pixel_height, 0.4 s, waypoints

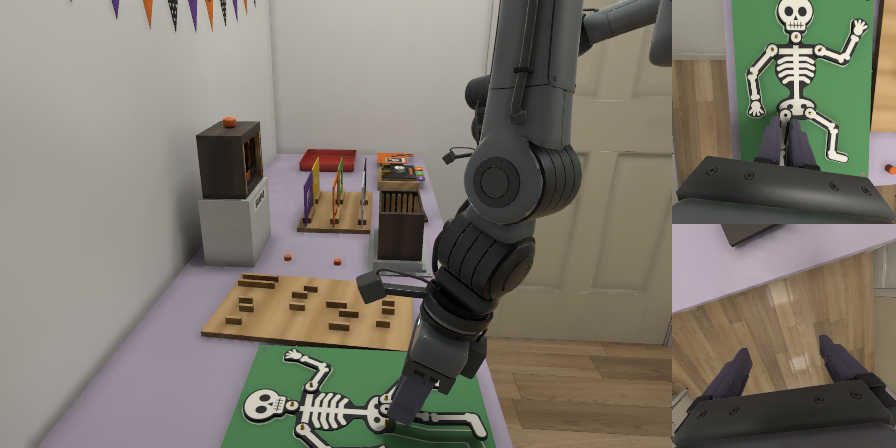R 345 419 1094, -1 100 -1, 19 1 98, 94. L 74 392 434, -31 95 9, 29 0 96, 14. Base. Camera 441, 0 37 93, 100 1 0

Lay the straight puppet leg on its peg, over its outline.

R480214023 L404405045500500500486
